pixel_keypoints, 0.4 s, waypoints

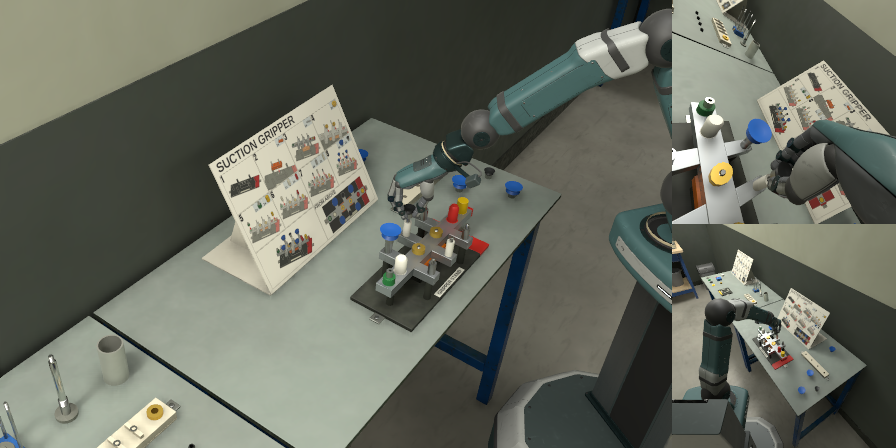R 152 -26 1565, -6 76 64, -99 -10 2, 8, tips 15 33 124, 24 55 125, 6 58 125. Base. Camera 1906, 5 -78 -62

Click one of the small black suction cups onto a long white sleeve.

R578418505576487505565486505t502517495i498490496m500492497 B500500500
